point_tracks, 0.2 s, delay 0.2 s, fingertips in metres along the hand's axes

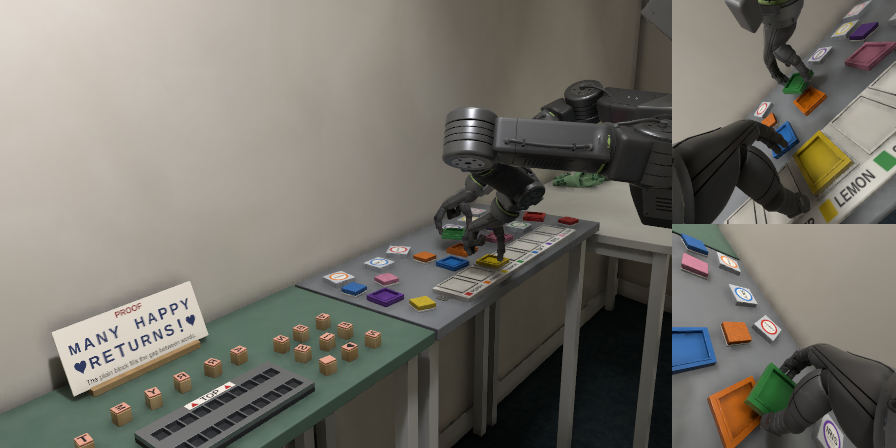R 308 16 1638, 4 96 29, -95 -5 30, 53, tips 13 7 105, 20 73 105, 5 73 105, -8 35 48, -18 34 44. L 348 68 1469, 5 96 29, 71 17 -68, 62, tips 13 -2 104, 20 -77 106, 6 -77 105, -8 -33 55, -18 -33 49. Base. Camera 555, -5 -96 -29
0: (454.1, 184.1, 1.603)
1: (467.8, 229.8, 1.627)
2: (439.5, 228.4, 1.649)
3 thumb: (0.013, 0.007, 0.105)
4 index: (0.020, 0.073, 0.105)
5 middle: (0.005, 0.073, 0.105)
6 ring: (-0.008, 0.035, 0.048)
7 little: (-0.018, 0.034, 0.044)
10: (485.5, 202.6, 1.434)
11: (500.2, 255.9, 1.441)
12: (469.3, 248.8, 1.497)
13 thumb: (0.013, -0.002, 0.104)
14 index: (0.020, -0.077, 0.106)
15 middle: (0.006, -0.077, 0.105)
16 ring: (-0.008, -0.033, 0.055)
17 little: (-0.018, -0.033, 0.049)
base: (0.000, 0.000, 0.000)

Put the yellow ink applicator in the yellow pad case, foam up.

0: (493.8, 188.7, 1.536)
1: (504.0, 237.0, 1.556)
2: (480.9, 234.1, 1.585)
3 thumb: (0.014, 0.027, 0.102)
4 index: (0.019, 0.063, 0.105)
5 middle: (0.005, 0.063, 0.104)
6 ring: (-0.008, 0.035, 0.047)
10: (460.5, 212.5, 1.363)
11: (472.0, 268.8, 1.370)
12: (447.6, 260.2, 1.426)
13 thumb: (0.013, -0.008, 0.104)
14 index: (0.021, -0.075, 0.106)
15 middle: (0.006, -0.073, 0.105)
17 little: (-0.017, -0.033, 0.050)
